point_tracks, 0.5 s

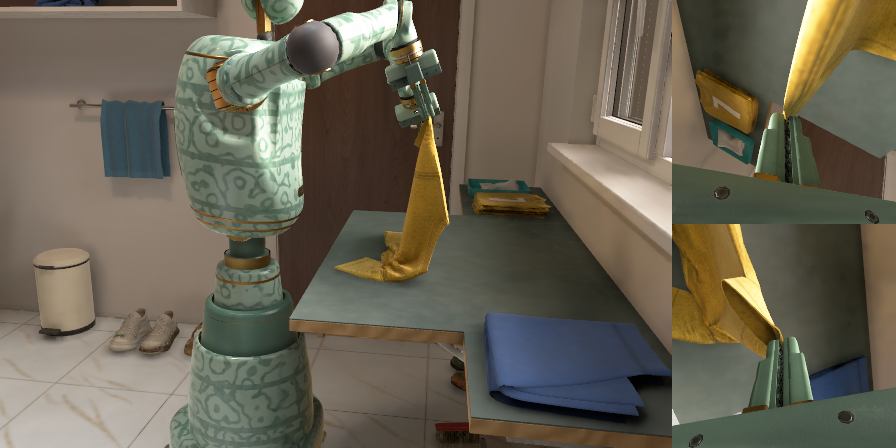R 201 -245 1356, 37 87 32, 92 -31 -22, 2. L 254 -232 1702, 38 73 56, -92 30 24, 2. Base. Camera 1289, 1 -97 -26
0: (408.5, 58.5, 1.318)
1: (422.1, 112.7, 1.358)
2: (431.7, 109.1, 1.353)
10: (413.8, 101.7, 1.634)
11: (423.6, 139.8, 1.704)
12: (431.3, 137.1, 1.699)
base: (0.000, 0.000, 0.000)

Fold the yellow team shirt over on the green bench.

0: (427.0, 77.7, 1.323)
1: (440.5, 130.9, 1.363)
2: (449.5, 127.6, 1.359)
10: (428.7, 116.9, 1.639)
11: (438.5, 154.4, 1.708)
12: (445.6, 152.0, 1.703)
